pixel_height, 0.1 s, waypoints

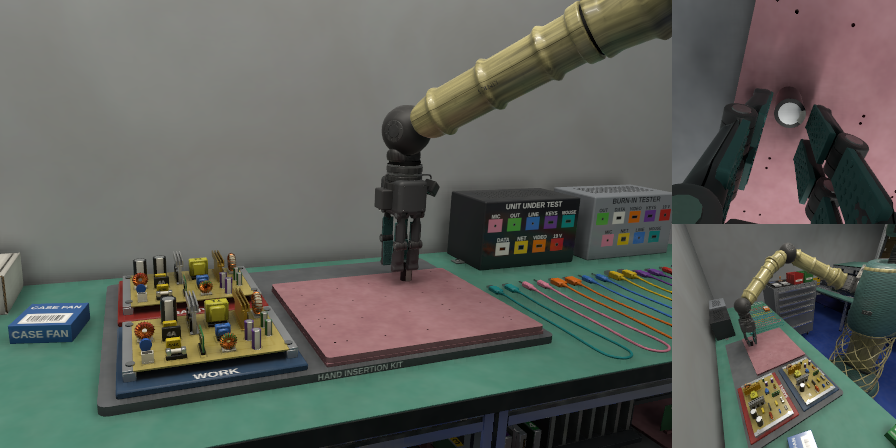R 124 289 966, 0 100 0, 35 0 -94, 30. Camera 359, 1 23 97, 100 -3 0

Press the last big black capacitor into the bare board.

R398259065500499500501
